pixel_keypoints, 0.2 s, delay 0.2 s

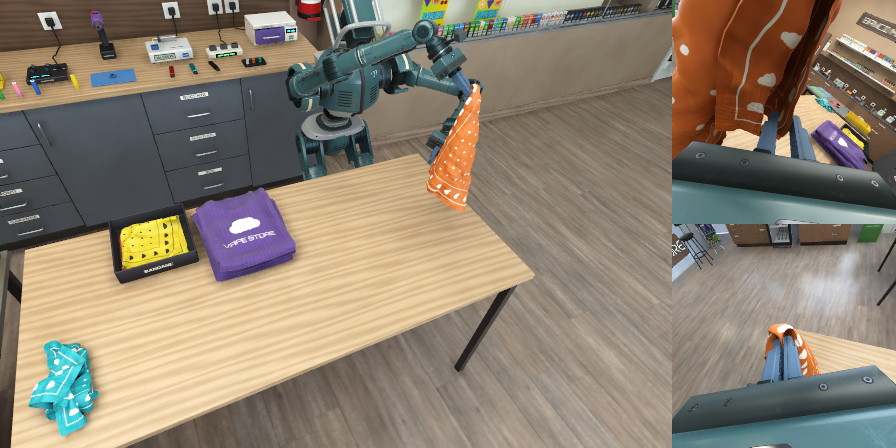R 381 -381 1166, 61 78 9, -60 54 -59, 3. L 335 -210 1377, -46 71 -54, -85 -52 4, 17. Base. Camera 1102, 6 -69 -72

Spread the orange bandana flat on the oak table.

R606250500631300498630302502 L608375500594403500601410500 B500500500
